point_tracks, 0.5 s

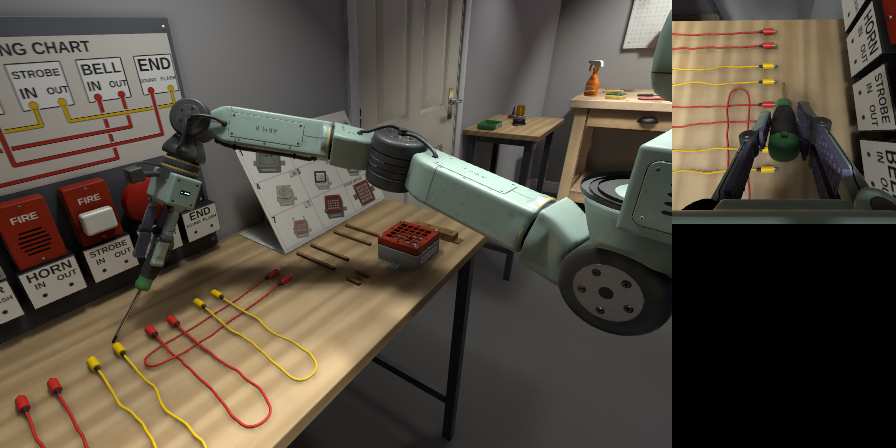R -327 51 664, -31 95 2, -73 -26 63, 32. Base. Camera 449, -6 -90 -44
0: (172.9, 187.5, 0.661)
1: (158.8, 255.7, 0.648)
2: (146.6, 246.8, 0.680)
base: (0.000, 0.000, 0.000)

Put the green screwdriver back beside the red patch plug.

0: (189.2, 206.2, 0.693)
1: (187.8, 270.9, 0.699)
2: (176.0, 262.7, 0.729)
